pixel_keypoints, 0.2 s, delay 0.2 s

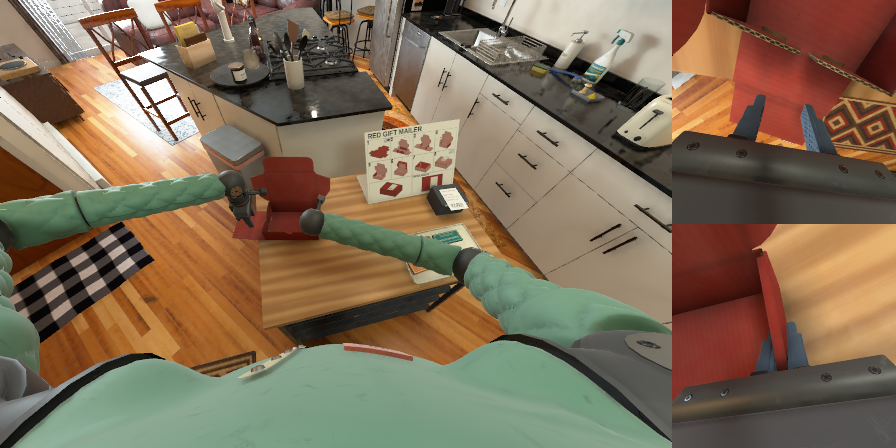R -72 -10 932, 1 -2 100, 100 1 -1, 9. L -344 -19 908, -1 54 84, 15 84 -53, 45. Base. Head -3 54. Camera 778, 0 -58 -82

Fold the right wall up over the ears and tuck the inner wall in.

R479499508480496507484496507 L394462500407494511404487487 B500500500 E501499
